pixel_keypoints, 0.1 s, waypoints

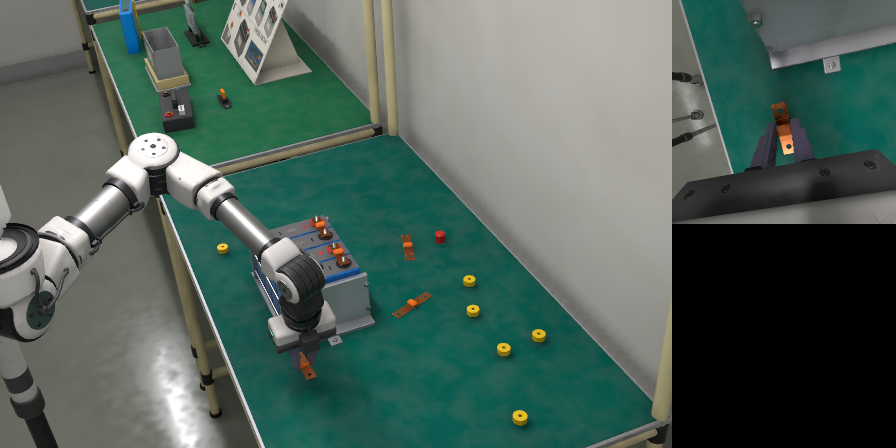R -59 247 1607, 0 70 71, 92 -27 27, 20. Base. Camera 1160, -8 -82 -57

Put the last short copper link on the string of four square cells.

R457565482454633484465628481
